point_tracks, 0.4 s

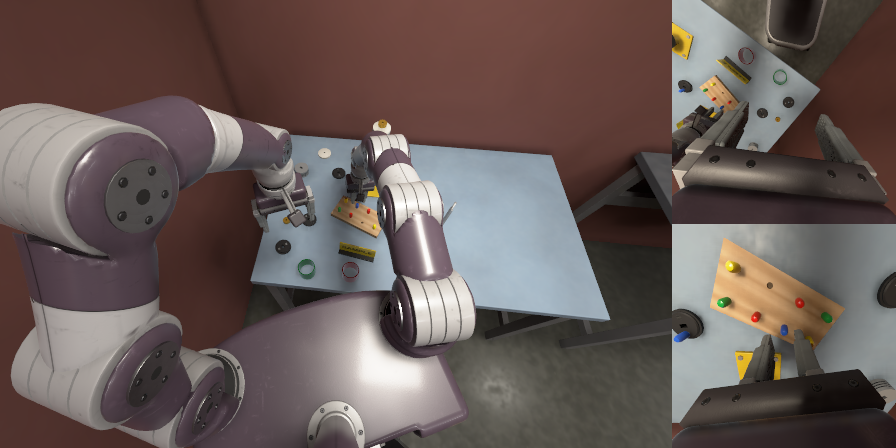R 83 -95 1053, 0 49 87, -99 11 -6, 30. L -109 -11 641, 0 49 87, -95 26 -15, 94. Base. Camera 950, 0 -49 -87
0: (359.5, 177.2, 0.948)
1: (363.7, 196.9, 1.054)
2: (350.5, 198.3, 1.051)
10: (277.8, 185.8, 0.537)
11: (262.3, 224.6, 0.633)
12: (311.4, 211.6, 0.649)
base: (0.000, 0.000, 0.000)

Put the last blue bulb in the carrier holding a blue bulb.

0: (358.9, 181.6, 0.968)
1: (363.0, 200.3, 1.075)
2: (350.1, 201.6, 1.072)
10: (277.8, 185.9, 0.537)
11: (262.3, 224.6, 0.633)
12: (311.4, 211.6, 0.649)
